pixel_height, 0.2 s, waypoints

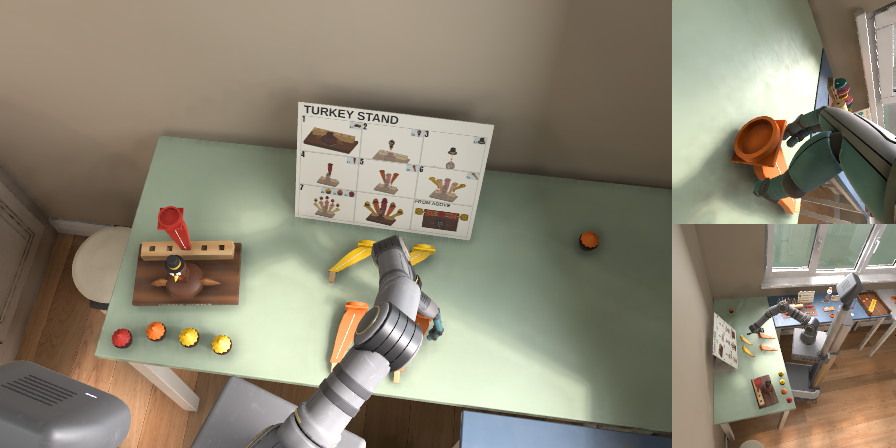R 144 1438 445, -20 93 -30, 90 4 -44, 55, tips 13 6 105, 18 73 105, 3 74 105. Base. Camera 1474, -2 90 43, 100 2 0

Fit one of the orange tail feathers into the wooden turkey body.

R415328025501500499496t500503500i500496500m500496500 B500500500
